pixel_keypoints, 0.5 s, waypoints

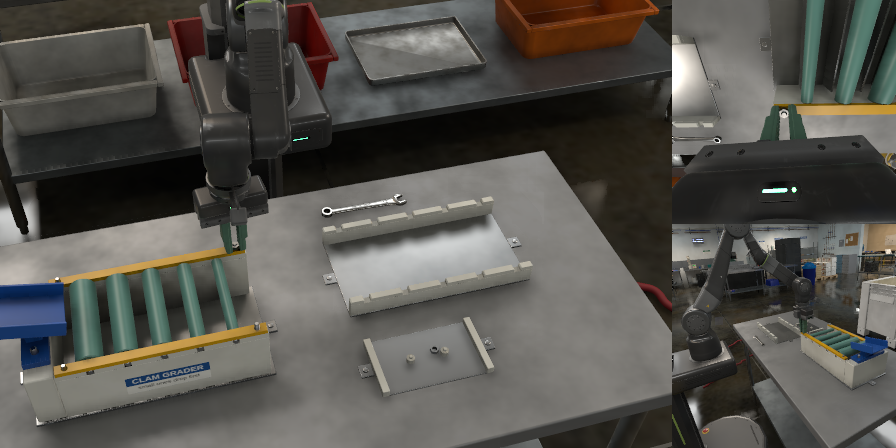R -169 32 1437, -2 71 71, -94 23 -25, 12. Base. Camera 1167, 2 -71 -70

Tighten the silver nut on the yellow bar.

R394449499412523500384532498 B500500500
